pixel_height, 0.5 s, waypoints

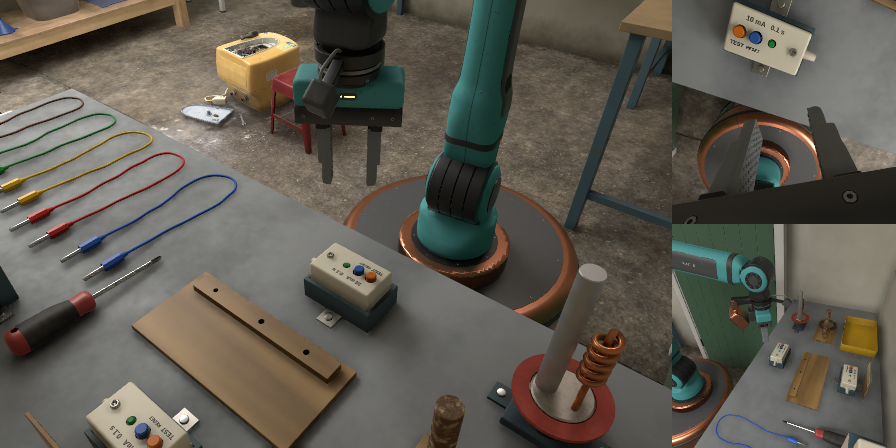R 10 344 505, 0 100 0, -100 0 10, 40. Camera 497, -1 64 77, 100 1 0

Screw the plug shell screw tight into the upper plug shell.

done
